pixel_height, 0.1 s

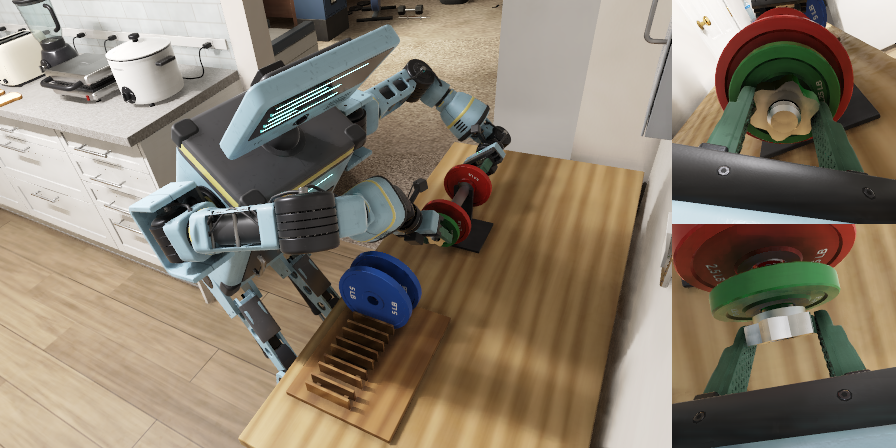R 144 790 908, 53 78 33, 80 -34 -49, 52. L 280 786 1142, -51 1 -86, -66 64 40, 49. Base. Camera 884, -8 62 78, 99 13 0

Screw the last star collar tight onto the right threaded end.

R436237093500500500490 L471177097500500500490 B500500500
